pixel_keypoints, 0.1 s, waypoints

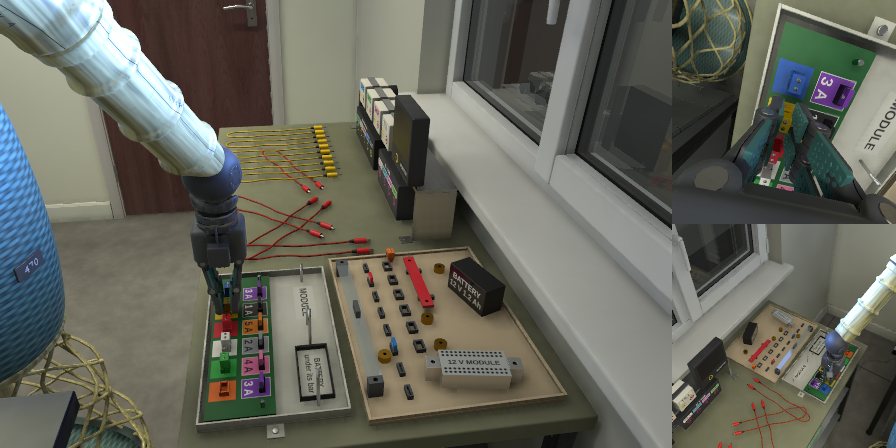R -184 123 913, -1 86 51, 99 -6 12, 12. Base. Camera 620, 0 -86 -51

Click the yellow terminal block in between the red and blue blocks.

R383515499377606499403603500 B501500500
